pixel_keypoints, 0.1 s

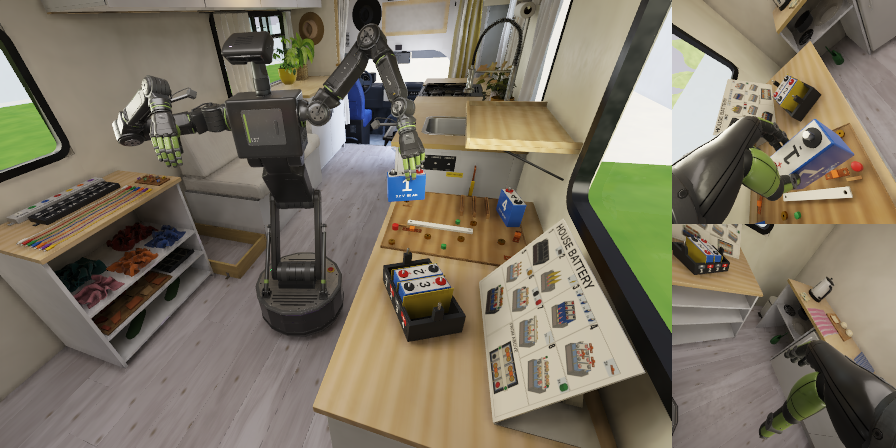R -518 -224 1006, 5 83 56, 33 51 -79, 96, tips 15 -12 123, 21 106 124, 4 106 125, -13 107 122, -28 104 102. L 259 -178 1068, 25 80 54, 6 -57 82, 41, tips 16 -18 124, 24 -75 125, 6 -74 125, -10 -42 56, -22 -42 51. Base. Camera 726, -7 -83 -56

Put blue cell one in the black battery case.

R330342501345389501342407501t500500500 L575370452577416452580425461t503450478i497527492m499525490r500500500l501501501 B500500500
